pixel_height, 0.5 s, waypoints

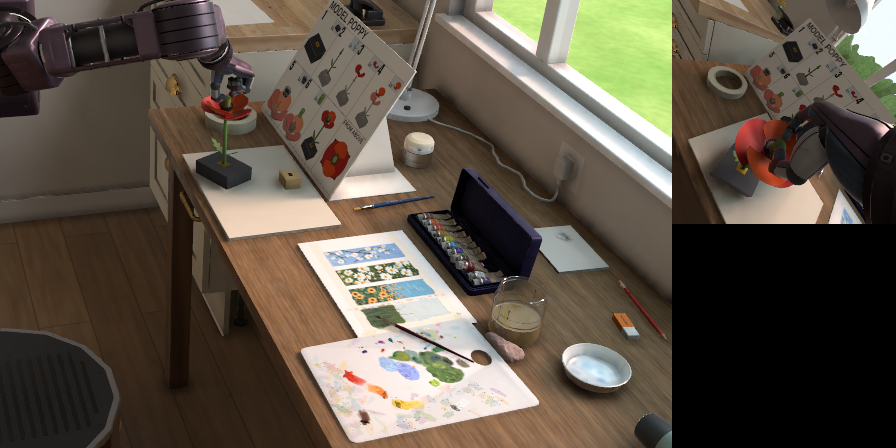R -124 820 1796, -1 100 6, 66 -4 75, 6, tips 16 25 90, 16 51 91, 6 38 53, -9 36 47, -18 35 43. Base. Camera 992, 5 51 86, 100 -10 0

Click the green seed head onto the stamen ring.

R228096180499500500494t501506498i501492498m500500500r500500501l501500500 B500499500
